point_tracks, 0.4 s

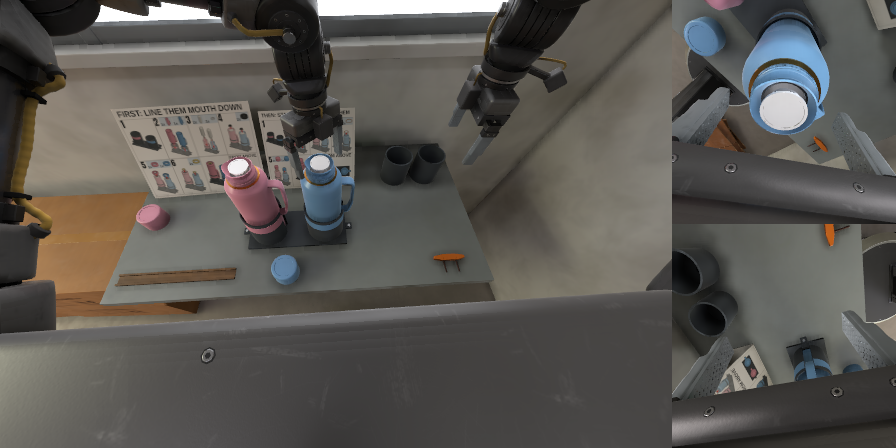R 274 -185 487, 0 49 87, -1 87 -49, 110. L -38 -146 514, 9 58 81, 74 -58 33, 104. Base. Camera 694, 0 -49 -87
0: (495.0, 80.1, 0.383)
1: (453.4, 118.7, 0.519)
2: (469.3, 159.8, 0.455)
10: (309.1, 107.2, 0.416)
11: (338.4, 146.8, 0.534)
12: (296.9, 173.0, 0.493)
base: (0.000, 0.000, 0.000)

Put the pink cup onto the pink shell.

0: (495.2, 80.1, 0.382)
1: (453.6, 118.8, 0.519)
2: (469.5, 159.8, 0.455)
10: (274.0, 79.5, 0.375)
11: (300.8, 125.0, 0.507)
12: (280.0, 160.9, 0.440)
